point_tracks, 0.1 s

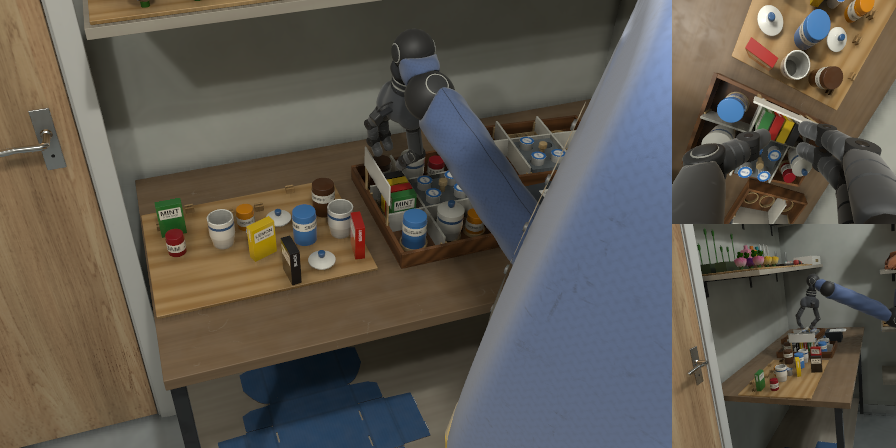R 119 -148 1494, -8 63 77, -63 -64 45, 34, tips 0 -29 177, 15 28 178, -15 28 178. Base. Camera 1021, -2 -78 -63
0: (400.4, 109.1, 1.401)
1: (400.3, 160.0, 1.481)
2: (383.1, 144.6, 1.506)
3: (0.000, -0.029, 0.177)
4: (0.015, 0.028, 0.178)
5: (-0.015, 0.028, 0.178)
base: (0.000, 0.000, 0.000)

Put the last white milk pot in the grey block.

0: (385.9, 109.8, 1.392)
1: (383.7, 161.7, 1.471)
2: (370.1, 144.4, 1.499)
4: (0.015, 0.028, 0.179)
